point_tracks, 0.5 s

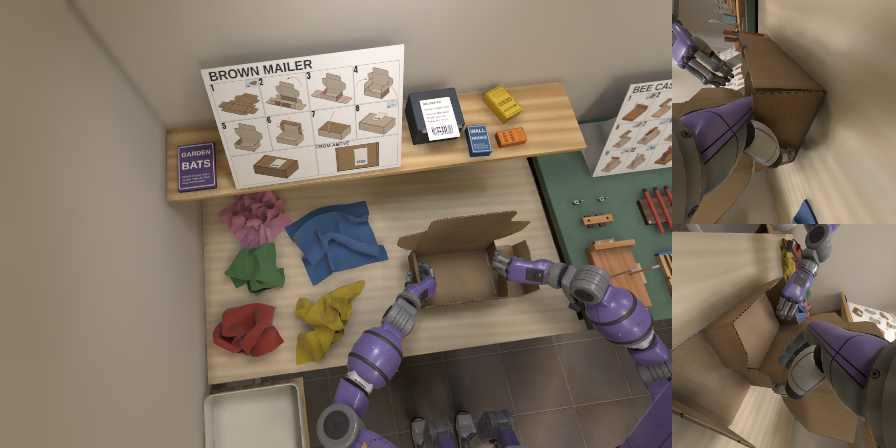R 477 103 1125, -7 -33 94, -99 11 -4, 27, tips 15 26 124, 21 68 125, 4 67 125, -13 67 122. L 232 147 1201, -15 -48 86, -98 15 -9, 5, tips 18 -38 123, 20 -58 125, 4 -59 124, -13 -58 121. Base. Camera 1216, -1 -32 -95
0: (528.1, 279.4, 1.012)
1: (513.8, 258.8, 1.126)
2: (497.5, 260.6, 1.124)
3: (0.015, 0.026, 0.124)
4: (0.021, 0.068, 0.125)
5: (0.004, 0.067, 0.125)
6: (-0.013, 0.067, 0.122)
10: (426.9, 298.2, 1.098)
11: (408.7, 273.0, 1.200)
12: (416.8, 271.7, 1.202)
13: (0.018, -0.038, 0.123)
14: (0.020, -0.058, 0.125)
15: (0.004, -0.059, 0.124)
16: (-0.013, -0.058, 0.121)
base: (0.000, 0.000, 0.000)

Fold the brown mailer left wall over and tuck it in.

0: (561.2, 261.4, 1.014)
1: (542.6, 256.8, 1.135)
2: (526.8, 258.1, 1.132)
3: (0.015, 0.027, 0.124)
4: (0.021, 0.068, 0.126)
10: (425.2, 299.4, 1.108)
11: (408.2, 273.3, 1.209)
12: (414.6, 272.3, 1.211)
13: (0.017, -0.052, 0.118)
14: (0.020, -0.050, 0.122)
15: (0.005, -0.056, 0.123)
16: (-0.012, -0.057, 0.120)
